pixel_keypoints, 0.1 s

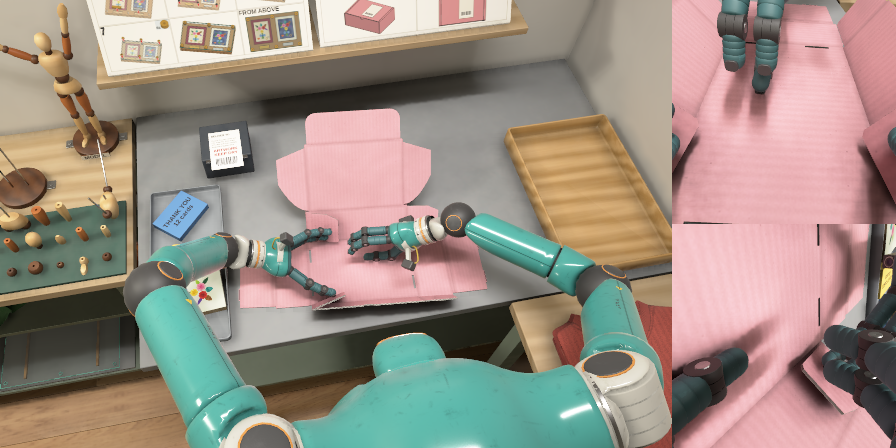R 58 61 1279, -82 30 49, -57 -41 -71, 45, tips 0 -30 144, 12 32 147, -12 32 147. L -21 85 1256, 92 13 37, 9 85 -52, 126, tips 0 73 146, 12 -72 147, -12 -72 147. Base. Camera 1944, 1 -52 -85

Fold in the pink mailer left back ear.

R572524511538560519514535501t500464500i500500500m500500500 L434547500488600500483513500t500501499i500500500m500500500 B500500500
